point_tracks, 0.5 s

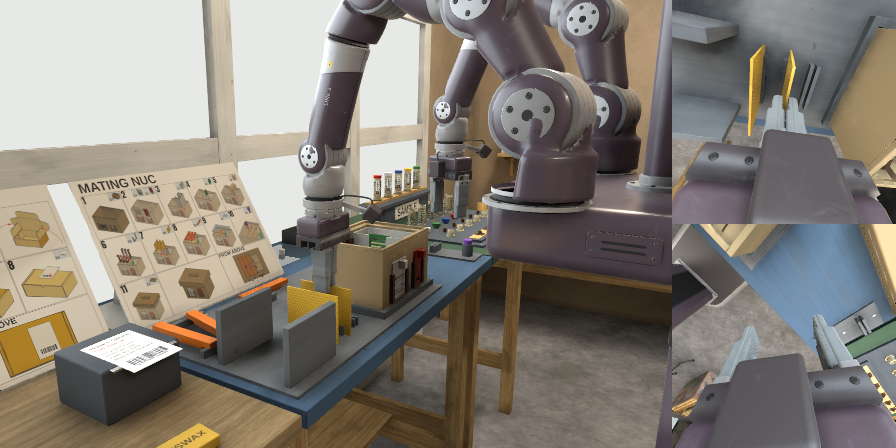R 258 -33 1188, 1 98 21, -47 -18 87, 70. L -20 104 900, 1 98 21, 53 -18 82, 6. Base. Camera 379, -1 -98 -21
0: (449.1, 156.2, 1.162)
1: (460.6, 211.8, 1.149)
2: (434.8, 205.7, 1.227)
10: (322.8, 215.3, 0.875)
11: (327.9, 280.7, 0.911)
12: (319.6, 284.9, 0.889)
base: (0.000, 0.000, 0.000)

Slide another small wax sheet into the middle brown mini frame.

10: (322.5, 205.4, 0.871)
11: (326.7, 271.8, 0.905)
12: (320.3, 274.9, 0.888)
base: (0.000, 0.000, -0.001)
